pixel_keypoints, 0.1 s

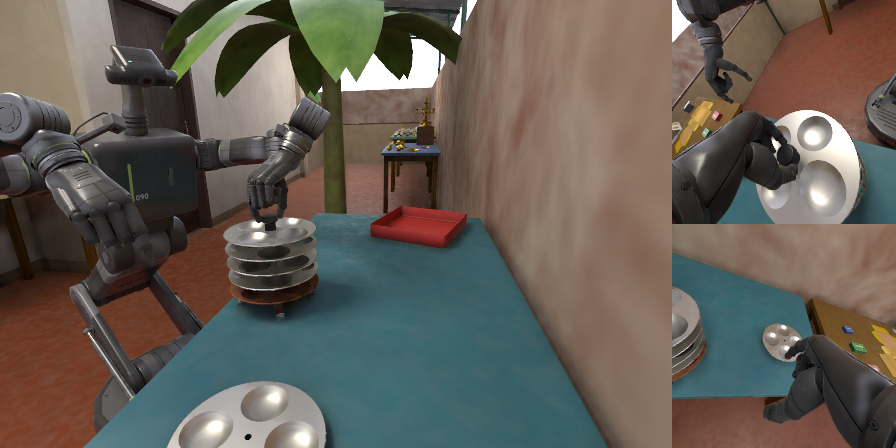R -314 36 548, 15 88 45, 81 15 -57, 56, tips 15 -2 124, 15 95 125, 6 44 74, -10 40 66, -22 39 59. L -144 -20 771, 2 95 30, 80 -20 57, 19, tips 15 -23 124, 15 -71 125, 6 -44 74, -10 -40 66, -21 -39 59. Base. Camera 407, -3 -95 -30

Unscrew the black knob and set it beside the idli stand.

R261425499285528497307541502t500500500i500499500m500500500r500500500l500500500 L428401499440483497426487502t500497500i500502500m500500500r500500500l500500500 B500500500
